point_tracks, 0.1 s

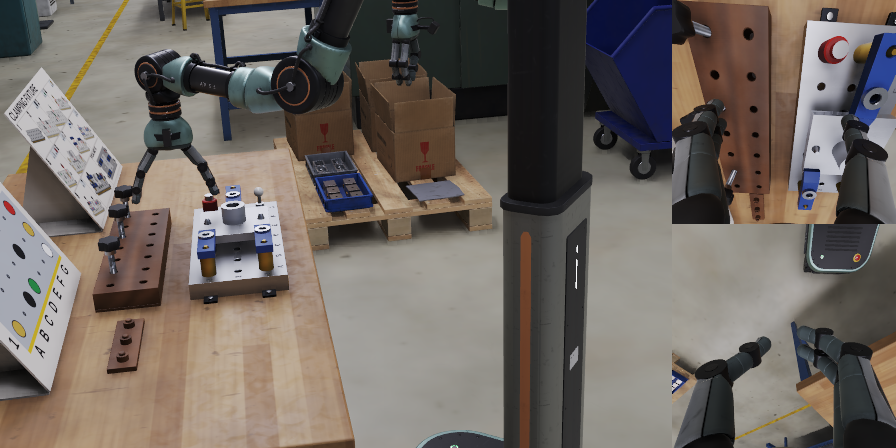R 168 -344 2267, 7 93 36, -47 35 -81, 28, tips 0 -23 145, 12 22 146, -12 22 146. L -309 -63 1866, 5 93 37, 99 -9 8, 126, tips 0 75 146, 12 -73 147, -12 -74 147. Base. Camera 692, -6 -93 -37
0: (404.8, 23.9, 2.223)
1: (411.0, 73.2, 2.287)
2: (402.6, 77.9, 2.247)
3: (0.000, -0.023, 0.145)
4: (0.012, 0.022, 0.146)
5: (-0.012, 0.022, 0.146)
10: (166.6, 129.9, 1.822)
11: (212.2, 186.6, 1.872)
12: (135.7, 193.4, 1.860)
13: (0.000, 0.075, 0.146)
14: (0.012, -0.073, 0.147)
15: (-0.012, -0.074, 0.147)
base: (0.000, 0.000, 0.000)

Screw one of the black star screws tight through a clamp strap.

5: (-0.012, 0.023, 0.146)
10: (160.6, 128.5, 1.818)
11: (202.5, 185.7, 1.868)
12: (133.9, 191.8, 1.857)
13: (0.000, 0.063, 0.146)
14: (0.012, -0.062, 0.147)
15: (-0.012, -0.062, 0.147)
